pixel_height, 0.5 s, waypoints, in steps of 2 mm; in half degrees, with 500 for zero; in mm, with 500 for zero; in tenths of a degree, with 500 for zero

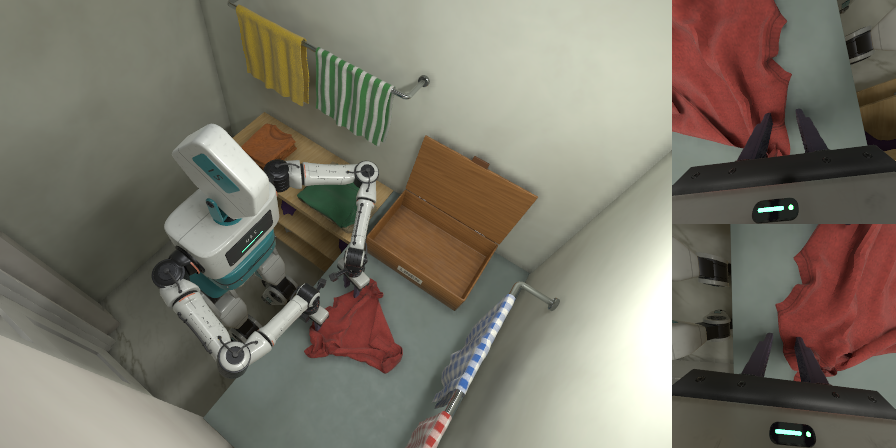R -18 1481 448, 6 100 -5, 79 -7 -61, 42. L 131 1481 584, 4 100 -6, -63 7 77, 44. Base. Camera 2303, 4 86 51, 100 -5 0

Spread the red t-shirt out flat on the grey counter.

R312322408500500500500 L351289406 B500500500
